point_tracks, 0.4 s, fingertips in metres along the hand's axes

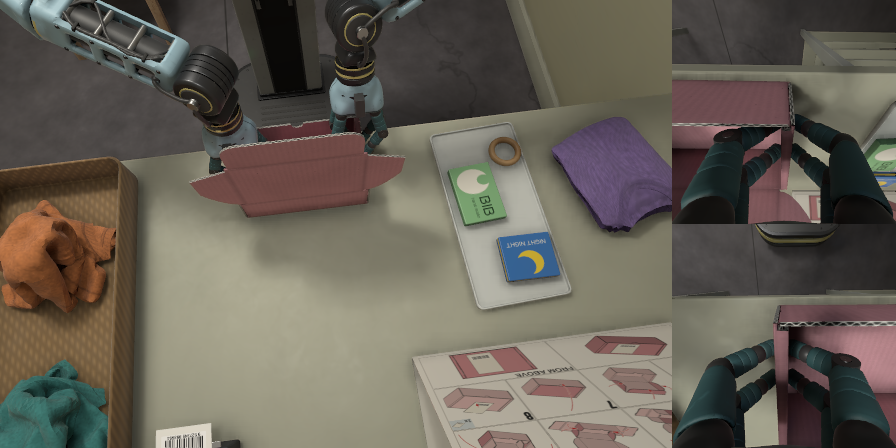R -164 -102 773, 3 39 92, 99 -12 2, 3, tips 19 -11 127, 19 8 127, -19 8 128, -19 -12 127. L 39 -142 767, 7 63 77, 99 -13 2, 3, tips 19 12 130, 19 -7 130, -19 -8 130, -19 11 130. Base. Camera 1507, -2 -33 -94
0: (225.6, 125.7, 0.663)
1: (236.6, 166.7, 0.773)
2: (249.6, 165.1, 0.774)
3 thumb: (0.019, -0.011, 0.127)
4 index: (0.019, 0.008, 0.127)
5 middle: (-0.019, 0.008, 0.128)
6 ring: (-0.019, -0.012, 0.127)
10: (354.6, 82.6, 0.674)
11: (363.4, 141.6, 0.767)
12: (350.6, 143.2, 0.767)
13 thumb: (0.019, 0.012, 0.130)
14 index: (0.019, -0.007, 0.130)
15 middle: (-0.019, -0.008, 0.130)
16 ring: (-0.019, 0.011, 0.130)
base: (0.000, 0.000, 0.000)

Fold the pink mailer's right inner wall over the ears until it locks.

0: (225.6, 129.5, 0.671)
1: (237.5, 169.1, 0.782)
2: (248.5, 167.8, 0.782)
3 thumb: (0.018, -0.003, 0.124)
4 index: (0.019, -0.003, 0.121)
5 middle: (-0.019, -0.005, 0.121)
6 ring: (-0.019, 0.002, 0.121)
10: (354.0, 85.2, 0.679)
11: (361.7, 143.4, 0.772)
12: (350.5, 144.8, 0.772)
13 thumb: (0.019, -0.010, 0.119)
14 index: (0.019, 0.023, 0.110)
15 middle: (-0.019, 0.022, 0.110)
16 ring: (-0.019, -0.020, 0.111)
